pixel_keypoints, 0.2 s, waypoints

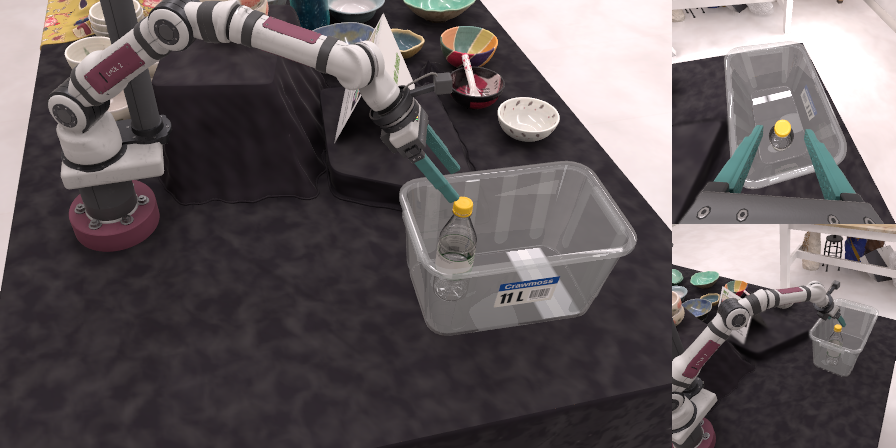R 181 -69 1078, 61 63 48, -15 69 -71, 60. Camera 966, -1 -72 -69

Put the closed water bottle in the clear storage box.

R562325479606384481605432480
